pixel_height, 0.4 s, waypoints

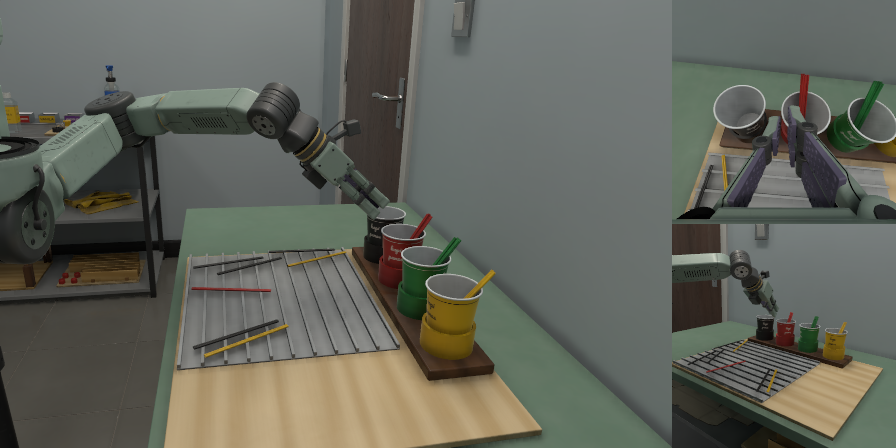R 80 287 894, 72 67 17, 29 -6 -96, 9. Base. Camera 455, 1 35 94, 100 -4 0

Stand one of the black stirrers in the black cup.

R351212133484508532504 B500500500
